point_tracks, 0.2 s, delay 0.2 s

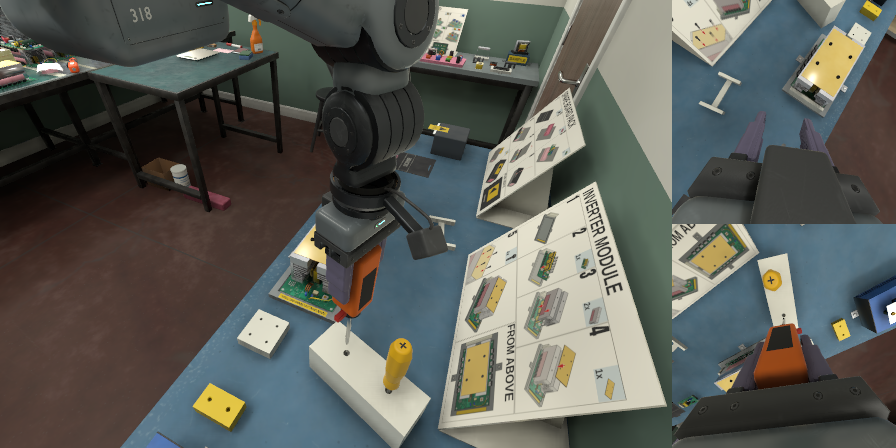R 23 69 423, -4 76 65, -69 45 -57, 46. L 106 -175 810, -3 100 5, -100 -3 -3, 50. Base. Camera 584, 4 -76 -65
0: (361.6, 201.8, 0.345)
1: (369.6, 263.9, 0.441)
2: (335.4, 292.1, 0.404)
10: (380.1, 101.5, 0.804)
11: (364.2, 151.0, 0.809)
12: (392.8, 151.9, 0.811)
base: (0.000, 0.000, 0.000)

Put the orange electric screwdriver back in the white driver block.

0: (360.3, 227.2, 0.366)
1: (365.8, 282.6, 0.460)
2: (337.9, 306.8, 0.428)
10: (380.2, 101.6, 0.804)
11: (364.3, 151.0, 0.809)
12: (392.8, 151.9, 0.811)
